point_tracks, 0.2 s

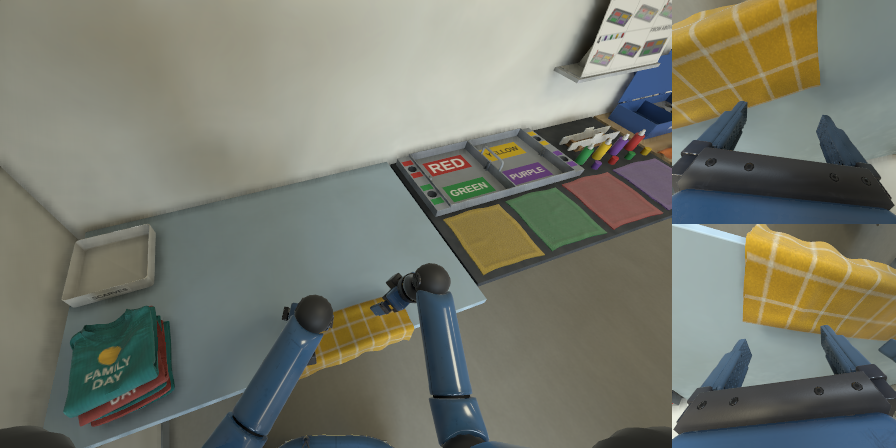R 145 207 854, -26 38 89, -73 53 -44, 93. L -80 253 820, -16 33 93, -97 -20 -10, 93. Base. Head 0 50. Camera 879, 0 -64 -77
0: (407.5, 289.0, 0.748)
1: (399.9, 284.7, 0.879)
2: (373.5, 310.4, 0.829)
10: (309.0, 315.4, 0.708)
11: (284.2, 314.0, 0.814)
12: (325.9, 321.2, 0.825)
base: (0.000, 0.000, 0.000)
head: (0.000, 0.871)

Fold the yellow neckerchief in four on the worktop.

0: (402.3, 285.6, 0.759)
1: (397.6, 287.0, 0.887)
2: (368.9, 308.7, 0.836)
10: (310.0, 312.1, 0.715)
11: (286.7, 317.0, 0.819)
12: (329.0, 318.9, 0.830)
head: (0.000, 0.873)
